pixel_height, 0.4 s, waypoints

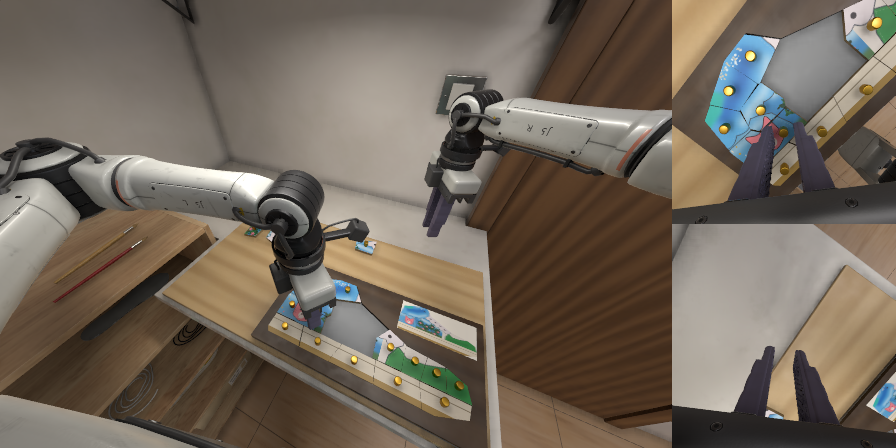R 230 367 399, 0 100 0, 0 0 -100, 24. L -48 411 203, 0 100 0, 44 0 -90, 24. Base. Camera 462, 0 67 75, 100 0 0

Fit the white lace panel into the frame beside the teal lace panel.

L303292068500475500500 B500500500
